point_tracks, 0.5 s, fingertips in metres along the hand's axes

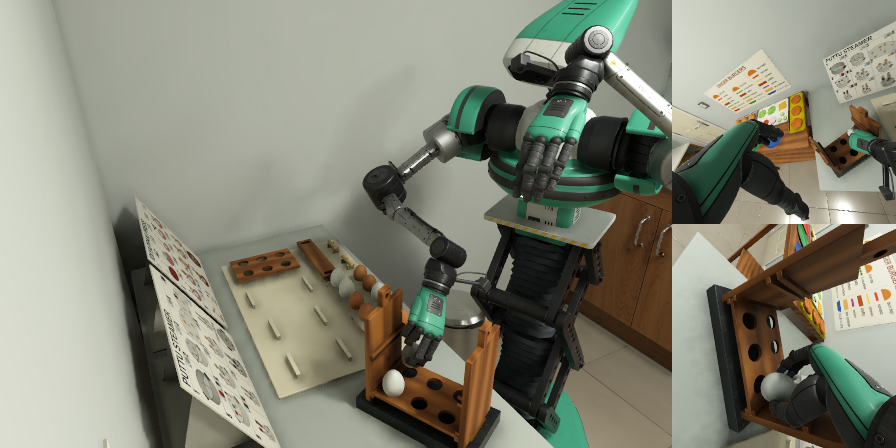R 161 269 1056, -42 78 46, -6 48 -87, 35, tips 15 22 124, 24 73 126, 6 71 125, -10 42 56, -22 42 51. L 330 -72 828, 4 89 45, 66 -36 66, 96, tips 15 12 123, 21 -106 124, 4 -106 125, -13 -107 122, -28 -104 102. Base. Camera 829, -4 -89 -44
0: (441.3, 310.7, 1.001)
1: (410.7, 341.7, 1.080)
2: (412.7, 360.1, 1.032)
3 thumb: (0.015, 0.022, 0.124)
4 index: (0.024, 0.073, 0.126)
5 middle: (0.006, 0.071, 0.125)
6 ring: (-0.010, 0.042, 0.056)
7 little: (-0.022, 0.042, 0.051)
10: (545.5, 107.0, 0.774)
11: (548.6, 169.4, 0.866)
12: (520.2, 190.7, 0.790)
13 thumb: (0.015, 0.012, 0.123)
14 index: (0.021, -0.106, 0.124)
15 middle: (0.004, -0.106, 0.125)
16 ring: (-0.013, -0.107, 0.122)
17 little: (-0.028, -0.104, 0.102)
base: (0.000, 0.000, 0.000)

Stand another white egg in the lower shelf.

0: (438.9, 317.5, 1.007)
1: (408.7, 350.6, 1.079)
2: (410.2, 364.1, 1.043)
3 thumb: (0.017, 0.037, 0.120)
4 index: (0.023, 0.064, 0.124)
5 middle: (0.006, 0.063, 0.122)
6 ring: (-0.011, 0.042, 0.056)
10: (545.5, 107.0, 0.775)
11: (548.7, 169.3, 0.866)
12: (520.3, 190.6, 0.790)
